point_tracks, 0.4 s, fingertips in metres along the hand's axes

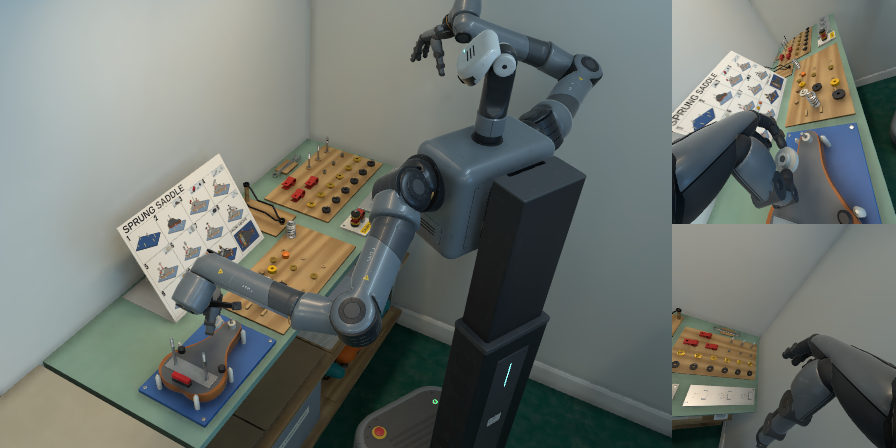R 273 -471 1890, -3 79 62, -54 -53 65, 96, tips 17 -13 122, 29 106 123, 6 107 125, -18 107 121. L -295 235 1540, -4 79 61, 7 61 -79, 17, tips 17 -23 108, 26 -68 109, 6 -44 64, -14 -43 57. Base. Camera 1287, 3 -79 -62
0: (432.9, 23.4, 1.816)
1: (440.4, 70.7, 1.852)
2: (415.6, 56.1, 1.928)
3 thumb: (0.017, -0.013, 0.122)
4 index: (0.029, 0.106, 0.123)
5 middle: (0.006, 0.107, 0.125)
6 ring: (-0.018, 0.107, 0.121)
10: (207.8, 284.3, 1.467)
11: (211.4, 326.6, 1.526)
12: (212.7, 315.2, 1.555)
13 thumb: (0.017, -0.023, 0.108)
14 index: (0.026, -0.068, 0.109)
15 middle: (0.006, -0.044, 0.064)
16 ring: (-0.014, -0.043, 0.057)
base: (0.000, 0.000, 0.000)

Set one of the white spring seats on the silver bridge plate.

0: (432.9, 23.4, 1.816)
1: (440.3, 70.7, 1.852)
2: (415.5, 56.0, 1.928)
10: (197.5, 302.9, 1.389)
11: (201.9, 344.4, 1.453)
12: (202.9, 337.2, 1.471)
13 thumb: (0.018, -0.030, 0.106)
14 index: (0.025, -0.059, 0.105)
15 middle: (0.006, -0.045, 0.063)
16 ring: (-0.013, -0.042, 0.057)
